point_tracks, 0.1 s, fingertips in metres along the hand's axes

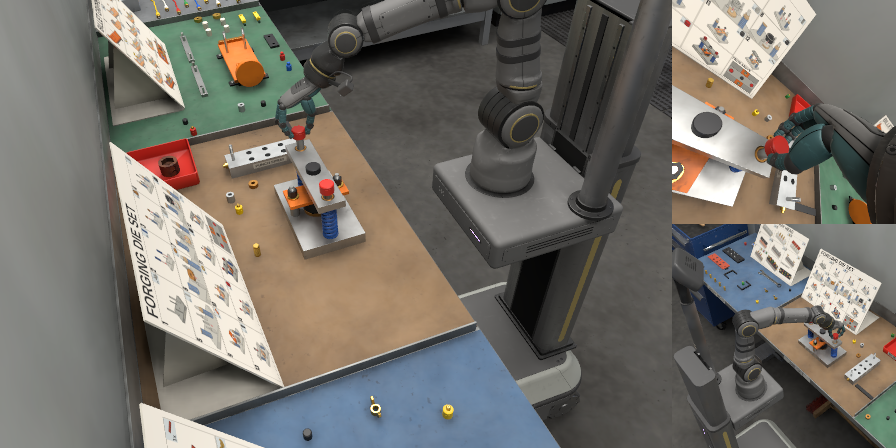R -77 -190 1167, 6 72 69, -99 10 -3, 20, tips 12 23 104, 21 54 105, 5 55 105. Base. Camera 825, -5 -73 -69
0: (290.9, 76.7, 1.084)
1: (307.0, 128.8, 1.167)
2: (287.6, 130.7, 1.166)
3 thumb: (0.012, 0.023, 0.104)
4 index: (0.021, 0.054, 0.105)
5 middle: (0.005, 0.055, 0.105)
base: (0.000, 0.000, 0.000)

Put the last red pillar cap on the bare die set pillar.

0: (291.2, 80.1, 1.089)
1: (303.5, 132.0, 1.172)
2: (291.5, 133.2, 1.171)
3 thumb: (0.014, 0.043, 0.098)
4 index: (0.019, 0.045, 0.102)
5 middle: (0.005, 0.044, 0.101)
